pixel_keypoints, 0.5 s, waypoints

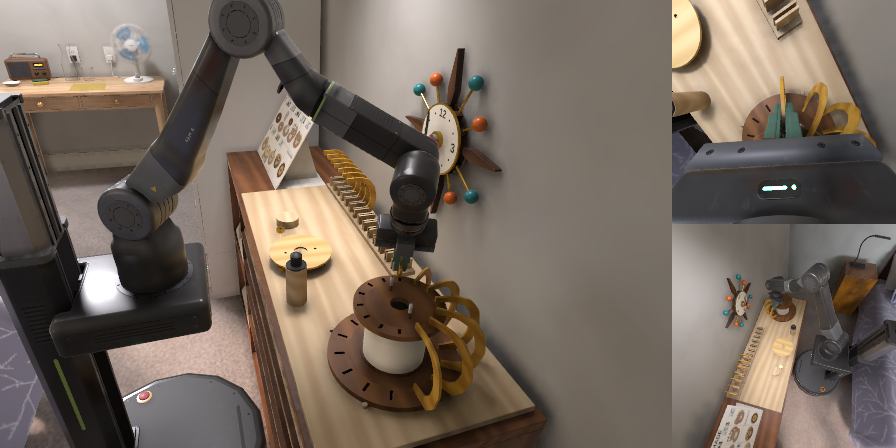R 133 83 863, 0 69 73, 99 10 -10, 5. Base. Camera 655, 4 -87 -49

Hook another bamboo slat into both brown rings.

R570502502559560502568562502 B500500500
